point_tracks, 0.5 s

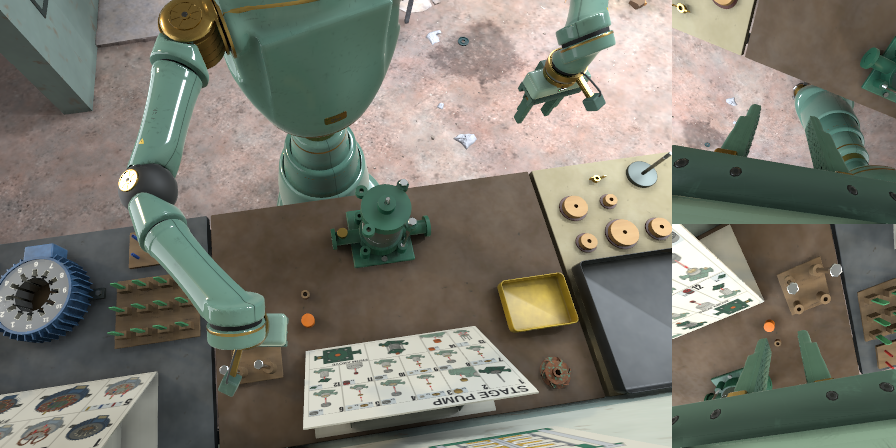R -134 207 772, 1 37 93, -100 0 1, 32. L 418 -236 900, 2 35 94, -96 28 -8, 52. Base. Camera 1078, -2 -36 -93
0: (248.0, 327.4, 0.660)
1: (275.4, 337.0, 0.772)
2: (246.9, 336.9, 0.772)
10: (558.9, 73.2, 0.788)
11: (516.6, 116.2, 0.897)
12: (547.7, 107.6, 0.903)
base: (0.000, 0.000, 0.000)

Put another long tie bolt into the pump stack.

0: (240.0, 358.1, 0.707)
1: (266.6, 360.8, 0.820)
2: (239.6, 364.4, 0.818)
10: (559.0, 73.5, 0.788)
11: (516.6, 116.4, 0.897)
12: (547.7, 107.8, 0.903)
